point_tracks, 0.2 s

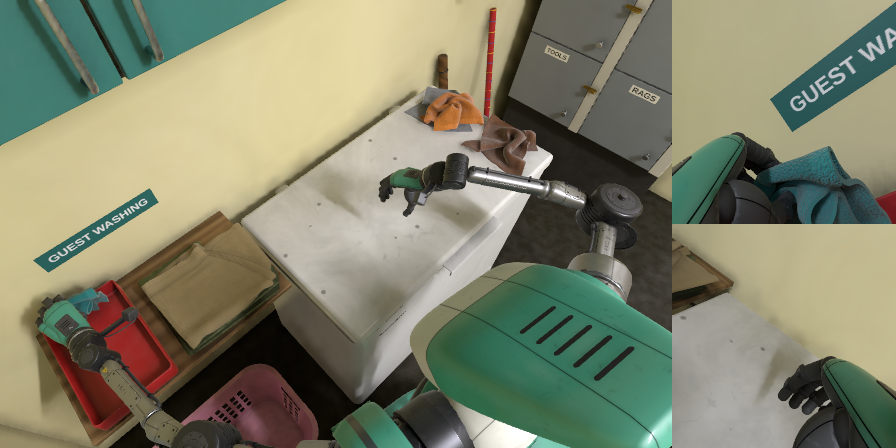R 155 -51 1123, -10 60 80, -74 -58 34, 55, tips 15 12 124, 21 82 125, 4 82 125, -13 82 121, -28 84 109. L -637 204 1024, -49 5 87, 63 71 32, 5, tips 15 -48 119, 19 -68 126, 4 -68 125, -13 -63 122, -28 -63 109. Base. Camera 1906, -4 -56 -83
0: (404.9, 172.0, 1.027)
1: (405.8, 211.7, 1.110)
2: (383.3, 195.7, 1.135)
3: (0.015, 0.012, 0.124)
4: (0.021, 0.082, 0.125)
5: (0.004, 0.082, 0.125)
6: (-0.013, 0.082, 0.121)
7: (-0.028, 0.084, 0.109)
10: (65.4, 315.5, 0.920)
11: (72.5, 311.8, 1.028)
12: (63.8, 305.0, 1.020)
13: (0.015, -0.048, 0.119)
14: (0.019, -0.068, 0.126)
15: (0.004, -0.068, 0.125)
16: (-0.013, -0.063, 0.122)
17: (-0.028, -0.063, 0.109)
base: (0.000, 0.000, 0.000)

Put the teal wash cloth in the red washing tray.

0: (405.0, 172.0, 1.027)
1: (405.9, 211.7, 1.110)
2: (383.3, 195.7, 1.135)
6: (-0.013, 0.083, 0.121)
7: (-0.028, 0.083, 0.109)
10: (69.5, 317.8, 0.932)
11: (74.4, 313.4, 1.039)
12: (67.6, 308.1, 1.032)
13: (0.021, -0.074, 0.103)
14: (0.020, -0.041, 0.116)
15: (0.004, -0.057, 0.121)
16: (-0.013, -0.061, 0.121)
